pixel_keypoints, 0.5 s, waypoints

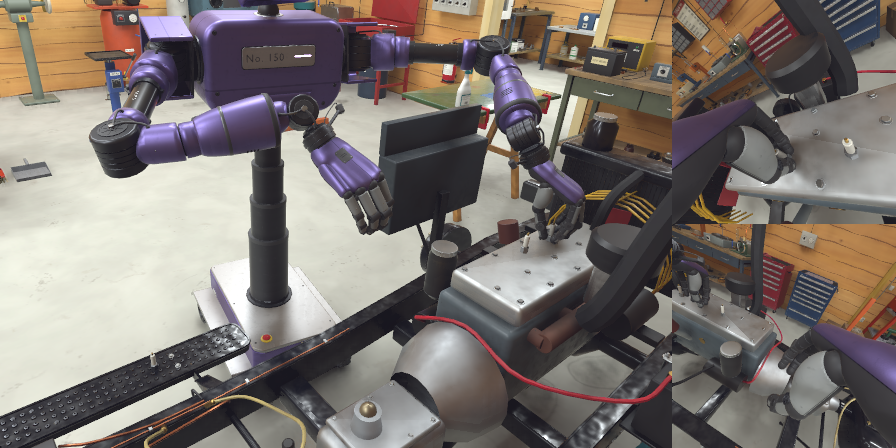R 92 -29 1450, 20 76 62, 69 34 -64, 66, tips 26 36 218, 37 128 220, 7 128 219, -22 129 212, -48 132 191. L 691 34 1655, -5 89 46, -90 -24 36, 9, tips 26 -64 217, 37 -98 219, 7 -102 219, -22 -95 212, -49 -99 191. Camera 1677, 5 -88 -47

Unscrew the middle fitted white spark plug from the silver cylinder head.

R524432501519475502543492499t500499500i500499500m500500500l500500500 L723465498711516493715514505t502480493i499511496m500507497r500499500l500499500
